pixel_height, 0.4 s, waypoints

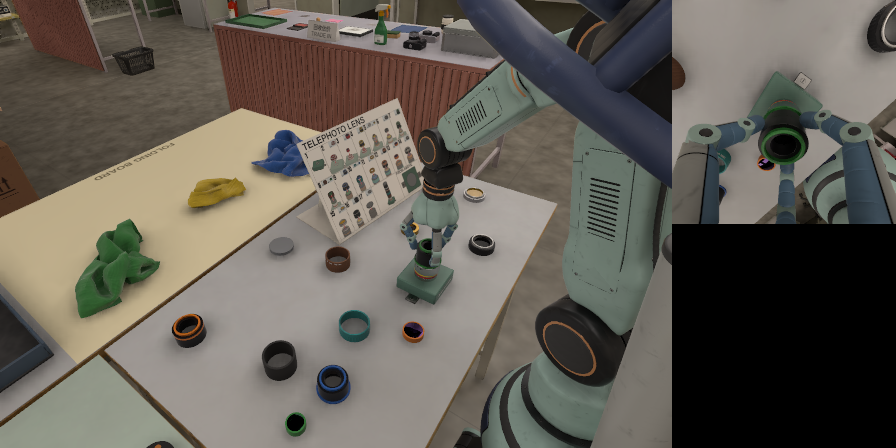R 181 598 660, 0 100 0, 84 0 -54, 50, tips 0 -33 145, 30 11 146, -27 21 146. Base. Camera 701, -2 62 79, 100 4 0

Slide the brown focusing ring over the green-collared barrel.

R428239132500501500520t500490501i508510501m491502501 B500500500
